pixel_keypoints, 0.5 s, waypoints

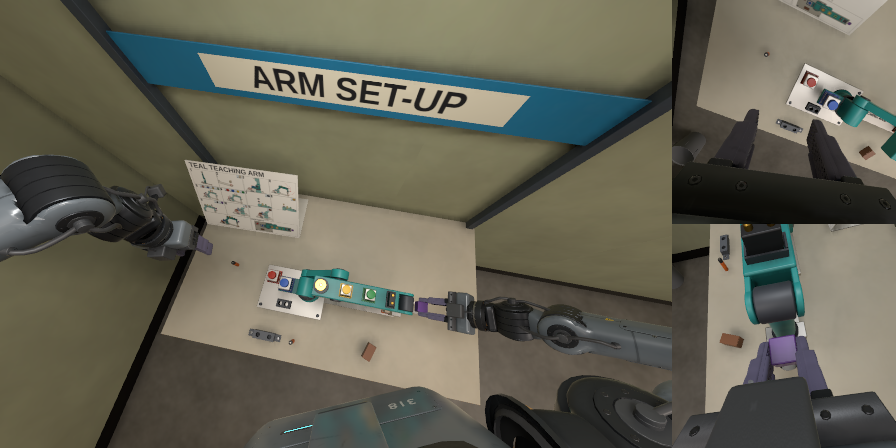R 254 240 648, -69 13 71, 19 -92 35, 28. L -344 60 547, 0 37 93, 100 -4 1, 55. Base. Camera 1704, 0 -36 -93

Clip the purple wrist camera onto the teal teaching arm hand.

R632632512585633513586614507 L322511500 B500500500
